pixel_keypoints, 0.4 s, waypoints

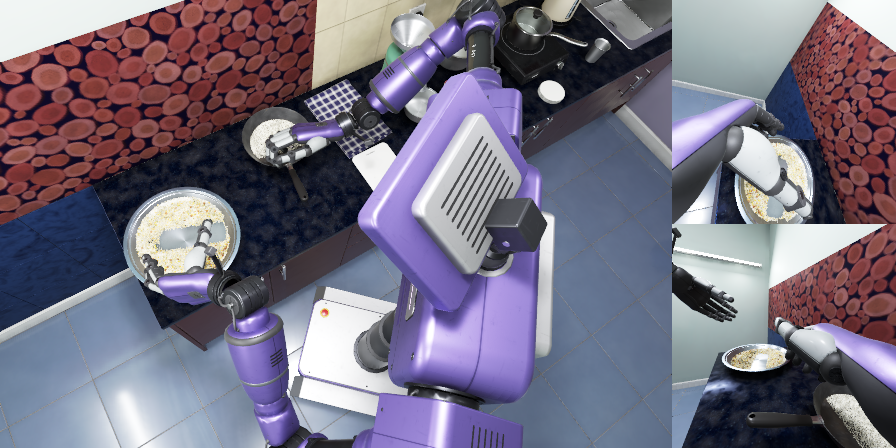R -158 -176 1584, -46 80 40, -87 -30 -40, 0, tips 113 167 139, 40 140 183, 9 148 195, -23 137 185, -55 121 159. L -453 58 1275, -33 -61 72, 85 -52 -5, 168, tips 26 19 216, 37 -182 218, 7 -183 219, -22 -184 213, -49 -181 180. Camera 1549, 9 -39 -92

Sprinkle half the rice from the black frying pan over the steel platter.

R467410511457453511451452508i500501500l500500500 L346571500369503500315554500t500500500i500500500
